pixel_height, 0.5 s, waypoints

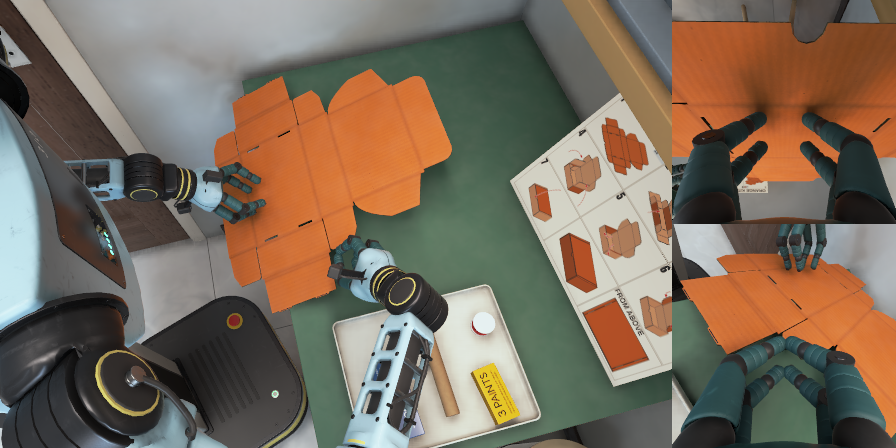R -11 822 325, -43 68 59, 27 -53 80, 0, tips 18 -5 130, 19 8 130, -19 7 131, -19 -7 131. L -207 883 487, 73 66 18, -24 0 97, 36, tips 18 26 131, 19 -26 131, -19 -26 131, -19 27 131. Base. Camera 901, -4 90 43, 100 4 0

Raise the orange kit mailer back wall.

R367254078515516544500t500502499i500497498m500496499r500504499 L251195017500500500501t500500500i500499500m500500500r500500500 B500500500
